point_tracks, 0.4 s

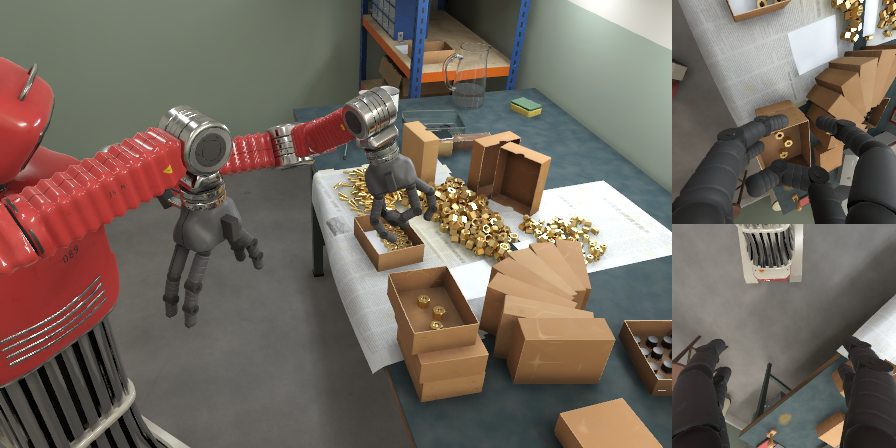R -176 89 854, 0 82 58, 54 -48 69, 126, tips 18 -74 147, 18 74 147, -18 74 147, -18 -74 147. L 136 6 1103, 33 84 43, 94 -28 -18, 29, tips 18 42 142, 18 -3 143, -18 -31 147, -18 -22 98. Camera 871, 0 -82 -58
0: (205.6, 216.2, 0.784)
1: (180.1, 311.9, 0.804)
2: (248.0, 257.1, 0.904)
3: (0.018, -0.074, 0.147)
4: (0.018, 0.074, 0.147)
5: (-0.018, 0.074, 0.147)
6: (-0.018, -0.074, 0.147)
10: (387.9, 171.0, 1.051)
11: (418.6, 222.4, 1.098)
12: (394.0, 229.5, 1.107)
13: (0.018, 0.042, 0.142)
14: (0.018, -0.003, 0.143)
15: (-0.018, -0.031, 0.147)
16: (-0.018, -0.022, 0.098)

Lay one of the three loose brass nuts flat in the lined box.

0: (205.4, 216.0, 0.784)
1: (180.0, 311.9, 0.803)
2: (247.9, 257.0, 0.904)
10: (396.2, 183.9, 1.023)
11: (423.8, 232.5, 1.086)
12: (400.3, 242.8, 1.082)
15: (-0.018, -0.032, 0.147)
